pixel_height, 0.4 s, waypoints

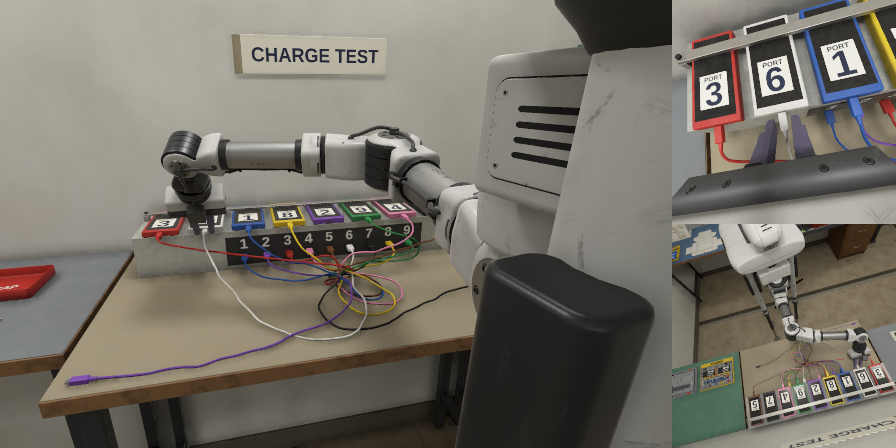R -295 289 792, -13 82 56, 97 0 23, 21. Base. Camera 410, 0 33 94, 100 0 0

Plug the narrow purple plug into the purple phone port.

R189228144500473500500 B500500500
